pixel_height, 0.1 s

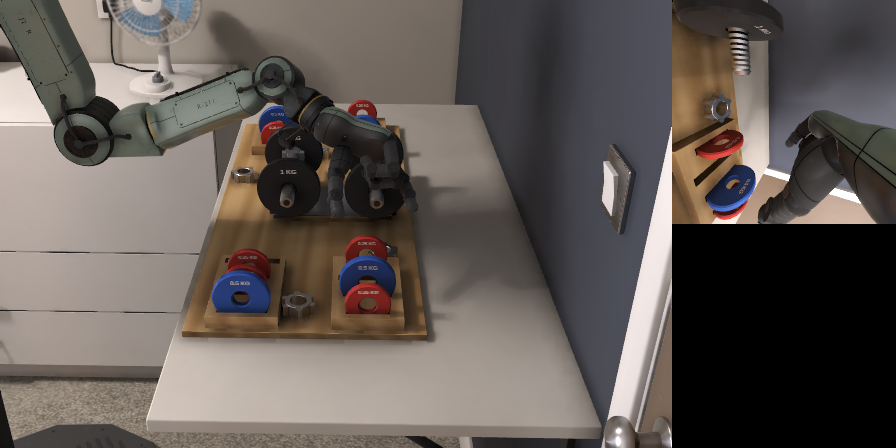R 64 581 1124, 15 59 -80, 98 0 19, 68, tips 19 -3 149, 20 115 150, 8 52 90, -14 48 80. Base. Camera 738, 0 48 88, 100 -1 0

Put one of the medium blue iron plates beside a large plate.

R371230129499516500499t500500500m500499500r500500500 B500500500
